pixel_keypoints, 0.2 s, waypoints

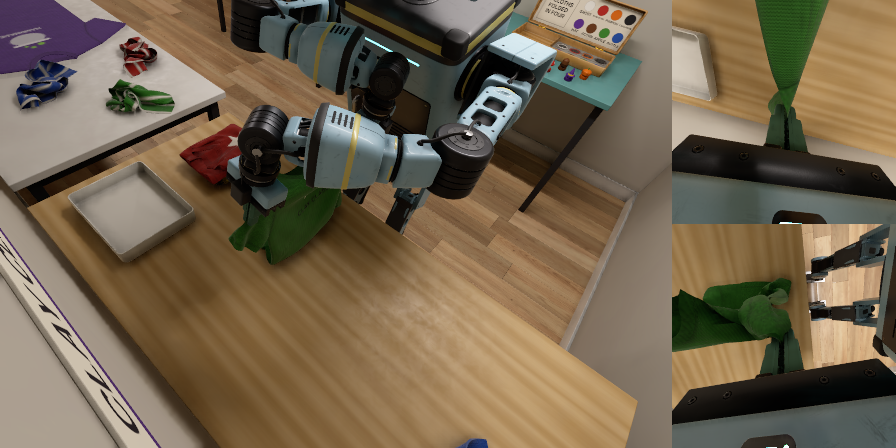R 59 -187 886, -23 52 83, 61 -59 54, 4. L -170 -13 718, -28 61 74, 71 66 -27, 2. Base. Camera 844, 10 -62 -78

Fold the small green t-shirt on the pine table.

R532325508516383509519378505 L416417509412485509407477507 B500514501
